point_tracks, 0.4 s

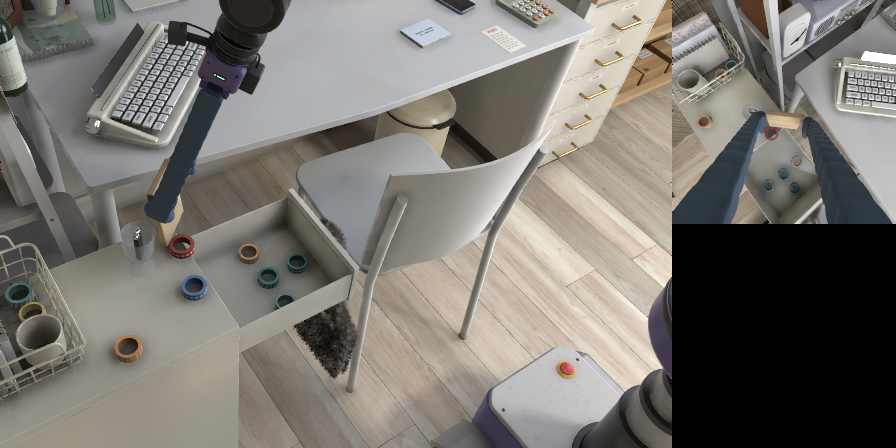R -272 -67 1151, -43 55 71, 18 -72 67, 89. Camera 918, 11 -66 -75
0: (192.5, 136.9, 1.066)
1: (160.8, 206.1, 1.115)
2: (182.7, 161.3, 1.188)

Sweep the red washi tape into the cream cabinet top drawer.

0: (203.8, 141.6, 1.059)
1: (179.9, 213.9, 1.109)
2: (190.2, 171.0, 1.175)
